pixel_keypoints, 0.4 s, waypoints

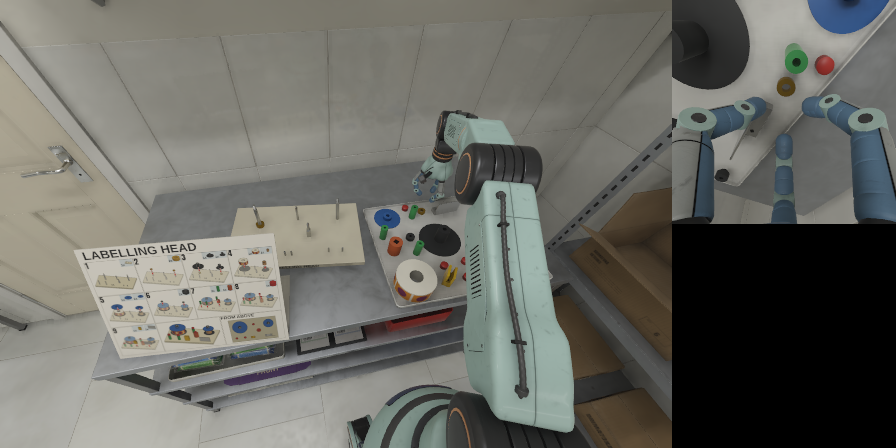R 320 -106 906, 0 65 76, -25 -74 63, 39, tips 0 -27 146, 24 14 146, -24 14 146. Base. Head -12 50. Camera 1564, 0 -65 -76

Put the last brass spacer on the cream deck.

R593441580589488570580468574t500500500i501501500m500500500 B500500500
